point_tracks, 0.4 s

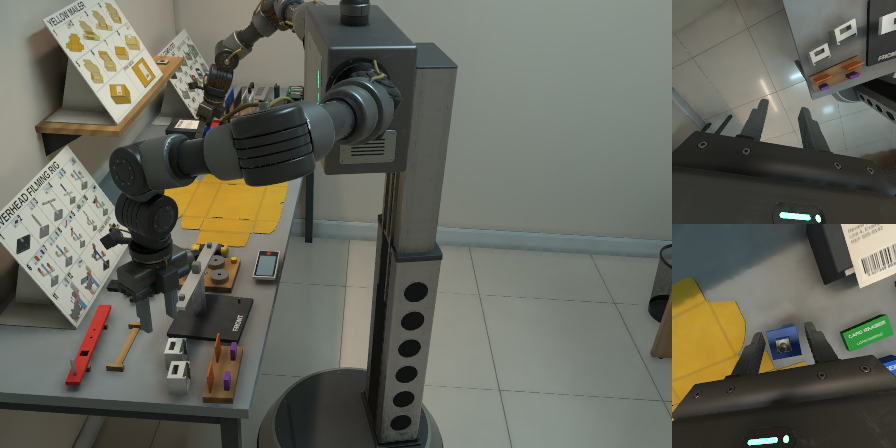R -444 -306 2256, -36 76 54, 24 -48 84, 56. L -304 161 1163, -4 86 50, 62 -37 69, 43. Base. Camera 1002, 4 -86 -50
0: (211.5, 100.2, 2.191)
1: (197.3, 135.3, 2.223)
2: (206.5, 127.0, 2.288)
10: (151.3, 258.0, 1.103)
11: (172.4, 308.0, 1.185)
12: (143.1, 325.1, 1.142)
base: (0.000, 0.000, 0.000)

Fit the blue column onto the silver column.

0: (211.6, 100.6, 2.191)
1: (199.7, 133.5, 2.241)
2: (204.1, 129.5, 2.271)
10: (151.5, 258.1, 1.102)
11: (172.6, 308.0, 1.185)
12: (143.3, 325.2, 1.141)
